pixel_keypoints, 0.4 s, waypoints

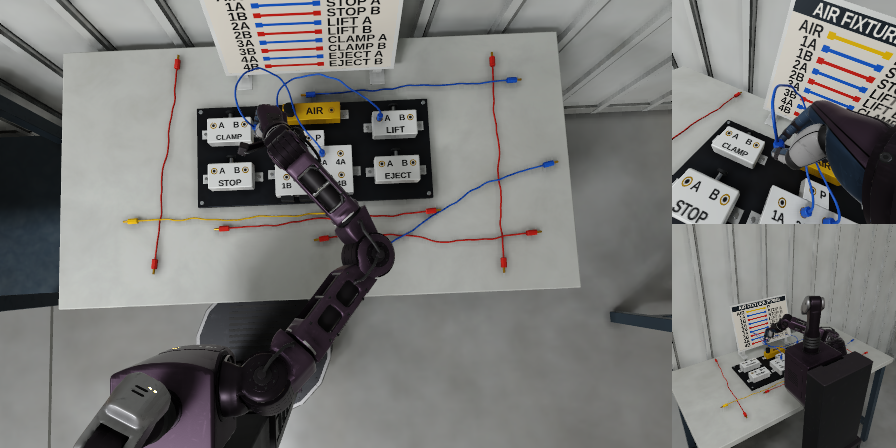R -180 -219 1096, -42 11 90, -2 -99 12, 1, tips 12 30 104, 13 51 105, 6 38 53, -9 36 47, -18 35 42. Base. Camera 2113, -1 -11 -99

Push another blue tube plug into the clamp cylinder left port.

R407318563382344544382336543t503524489i505476489m500500500r500500500l500500500 B500500500
